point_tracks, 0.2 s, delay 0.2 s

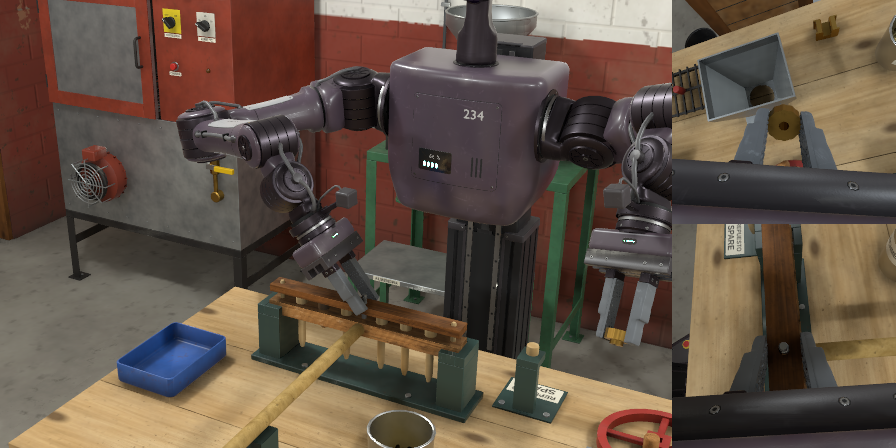R 42 116 1373, 56 83 2, -48 34 -81, 29. L 338 129 1081, -27 95 -15, -66 -7 74, 27. Base. Camera 1631, 0 -92 -38
0: (318.3, 234.0, 1.371)
1: (370.0, 292.8, 1.393)
2: (355.3, 306.2, 1.353)
10: (640.6, 235.5, 1.099)
11: (600.9, 328.0, 1.098)
12: (636.1, 334.4, 1.063)
base: (0.000, 0.000, 0.000)

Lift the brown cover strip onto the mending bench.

0: (318.7, 218.7, 1.361)
1: (366.4, 282.0, 1.371)
2: (360.5, 287.3, 1.355)
10: (640.7, 235.3, 1.099)
11: (610.8, 329.7, 1.088)
12: (625.9, 332.4, 1.073)
